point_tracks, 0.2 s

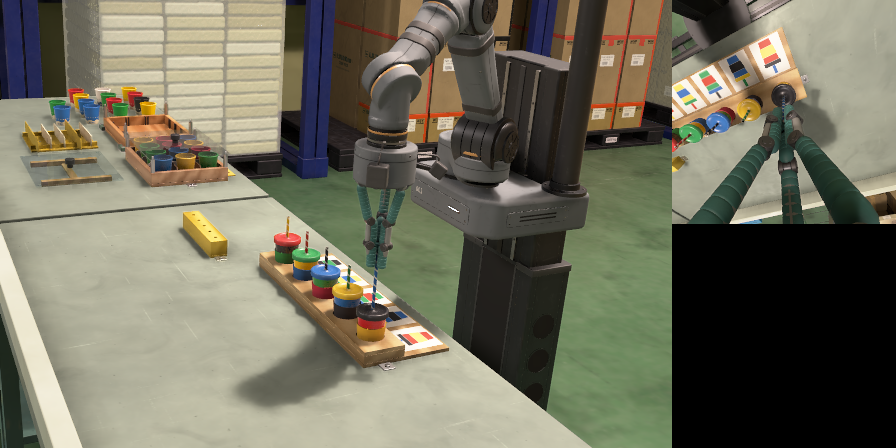R 68 59 1426, -6 94 34, 72 27 -63, 5. Base. Camera 706, 6 -94 -34
0: (381.7, 189.9, 1.385)
1: (370.4, 256.5, 1.433)
2: (381.7, 260.9, 1.418)
base: (0.000, 0.000, 0.000)

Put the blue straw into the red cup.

0: (380.6, 204.0, 1.393)
1: (369.2, 269.6, 1.442)
2: (380.7, 274.4, 1.426)
